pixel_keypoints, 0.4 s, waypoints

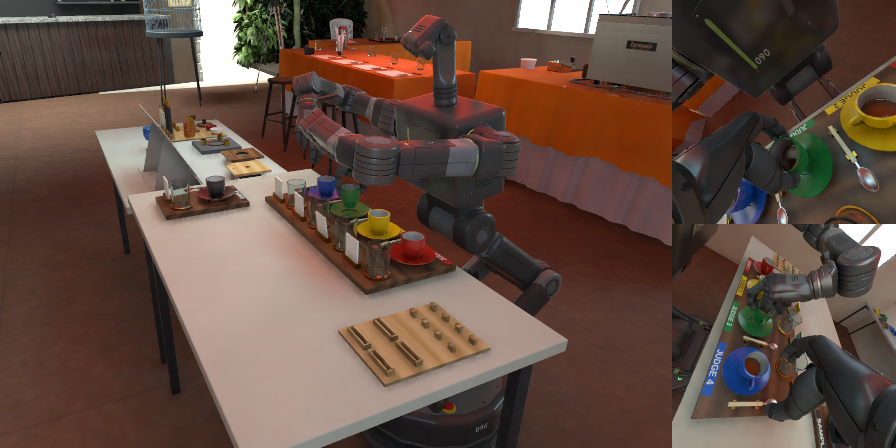R -67 -215 1643, -1 91 41, 10 41 -91, 74, tips 14 2 124, 24 91 125, 6 92 126, -10 41 66, -21 39 59. L 43 -97 1516, -1 91 41, -89 18 -42, 50, tips 14 -12 125, 24 -76 126, 6 -77 126, -10 -42 56, -22 -42 51. Base. Camera 622, 1 -91 -40

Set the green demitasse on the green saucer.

R477338500477390497479401502t500501500i500500500m500500500r500500500l500500500 L515392504505455506521451501t500487499i499505499m500507499r500500500l500500500 B500500500
